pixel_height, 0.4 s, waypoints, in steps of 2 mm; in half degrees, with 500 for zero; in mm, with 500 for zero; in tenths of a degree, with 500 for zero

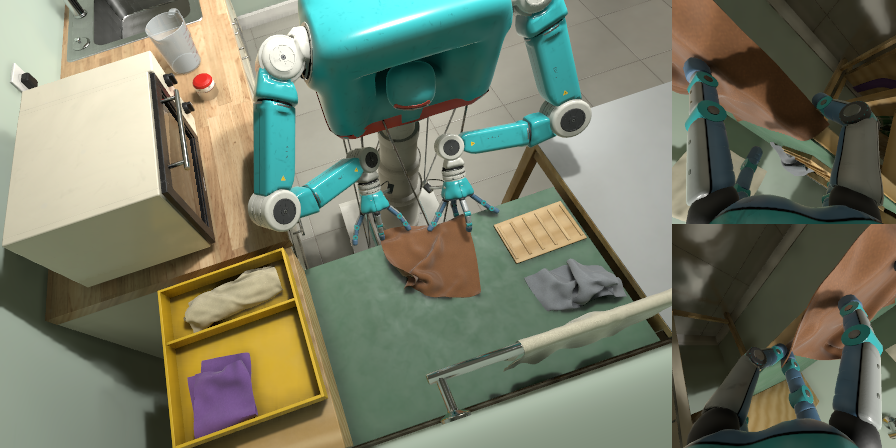R -11 1012 491, 17 71 -69, 15 -71 -69, 0, tips 0 -5 124, 76 0 122, 0 3 127, -76 0 122. L 212 1017 515, 16 67 -73, -12 74 66, 81, tips 0 48 123, 90 0 114, 0 -47 123, -95 0 109. Base. Camera 1773, -12 88 46, 99 14 0

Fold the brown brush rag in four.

R380234381500500500501t500520486i500500500m500466476r499500500 L462222380500500500501t500500500i505500496m500500500r499500499 B500500500
